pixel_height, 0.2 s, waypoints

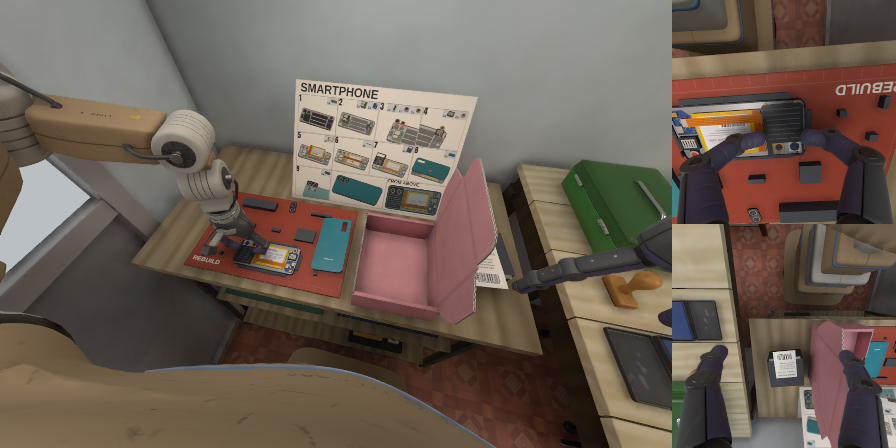R 290 266 91, 0 100 0, -97 0 25, 126, tips 0 -74 146, 0 74 147. L -220 522 304, 1 100 0, -97 1 24, 36, tips 0 25 130, 0 -27 130. Base. Camera 542, 0 80 59, 100 0 0

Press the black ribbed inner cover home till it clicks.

R597299276 L247249020500500500489t500496500i500508500 B500500500
